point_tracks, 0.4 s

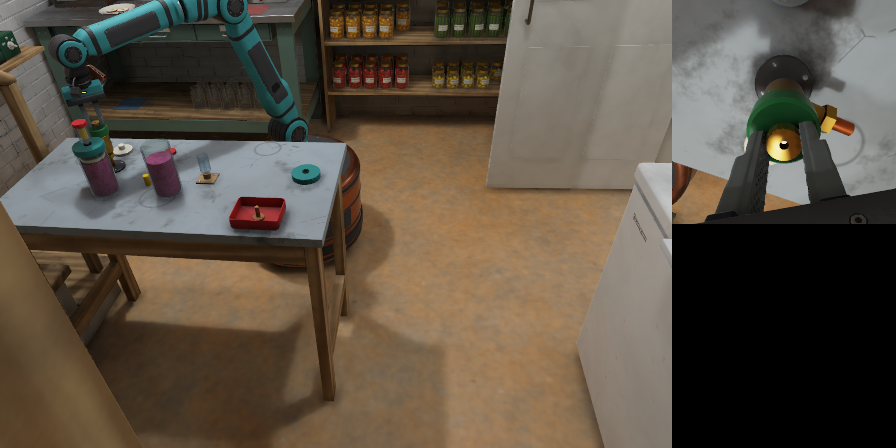R -763 -324 1610, 6 78 62, -88 34 -34, 24. Base. Camera 1674, -6 -78 -62
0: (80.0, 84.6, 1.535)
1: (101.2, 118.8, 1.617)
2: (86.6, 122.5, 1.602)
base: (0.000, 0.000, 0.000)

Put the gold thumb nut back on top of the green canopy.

0: (80.2, 85.0, 1.536)
1: (98.6, 121.9, 1.604)
2: (89.7, 120.1, 1.617)
